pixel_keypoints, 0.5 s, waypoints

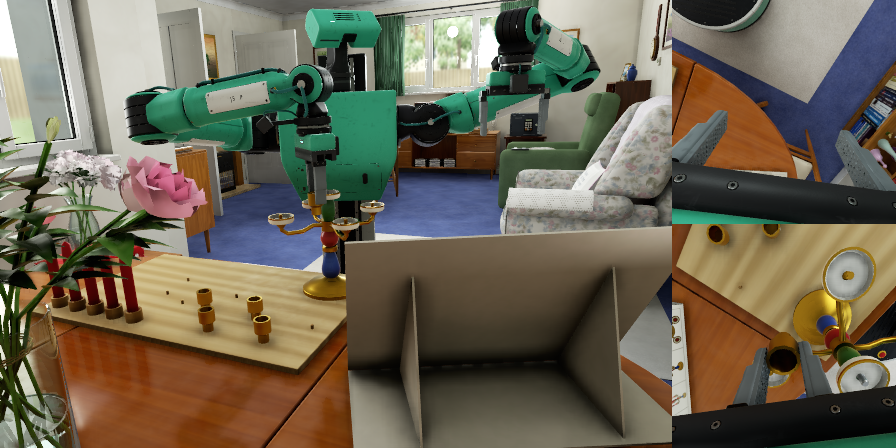R -36 -54 915, 5 97 25, -36 -22 91, 29. L 384 -206 1024, 4 96 26, 99 -1 -11, 110. Base. Camera 427, -5 -96 -26

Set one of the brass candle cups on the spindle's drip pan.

R483316557494406571479406540 L677272500 B500500500
